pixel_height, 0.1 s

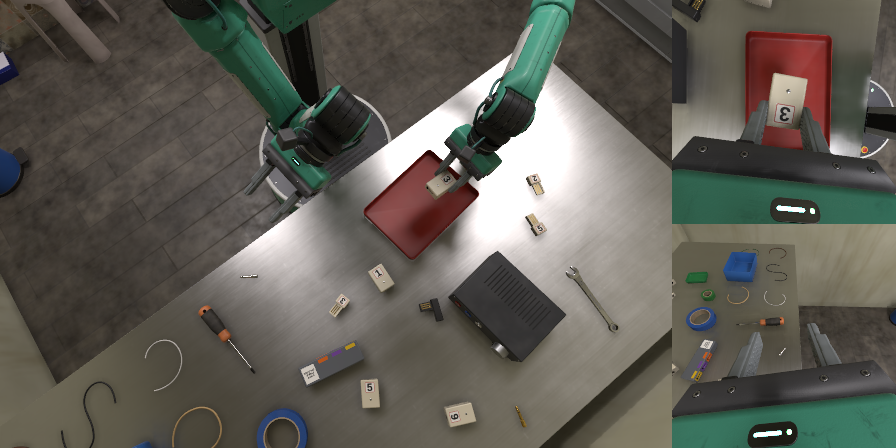R -166 694 238, -69 49 -53, -67 -17 72, 56. L 207 887 352, -38 88 -28, -57 1 82, 39. Camera 1032, -5 96 27, 100 5 0

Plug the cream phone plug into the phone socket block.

R280218292498497494500 L446179146500500500491
